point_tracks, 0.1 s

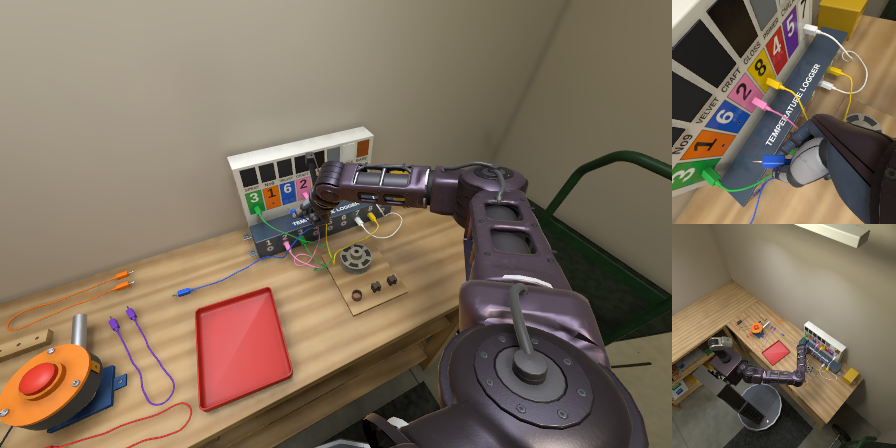R -94 -24 704, -80 34 49, 55 9 83, 1, tips 9 28 105, 15 47 106, 6 38 53, -8 36 47, -18 35 43. Base. Head -37 46. Camera 637, 1 -70 -71
0: (335.9, 195.1, 0.645)
1: (295.1, 213.2, 0.696)
2: (300.7, 214.2, 0.713)
3: (0.009, 0.028, 0.105)
4: (0.015, 0.047, 0.106)
5: (0.006, 0.038, 0.053)
6: (-0.008, 0.036, 0.047)
7: (-0.018, 0.035, 0.043)
base: (0.000, 0.000, 0.000)
head: (-0.644, 0.803)

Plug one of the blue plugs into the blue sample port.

0: (333.7, 193.9, 0.660)
1: (294.0, 205.9, 0.718)
2: (299.3, 208.1, 0.733)
3: (0.015, 0.050, 0.097)
4: (0.017, 0.026, 0.096)
5: (0.006, 0.037, 0.053)
6: (-0.009, 0.036, 0.046)
7: (-0.018, 0.034, 0.043)
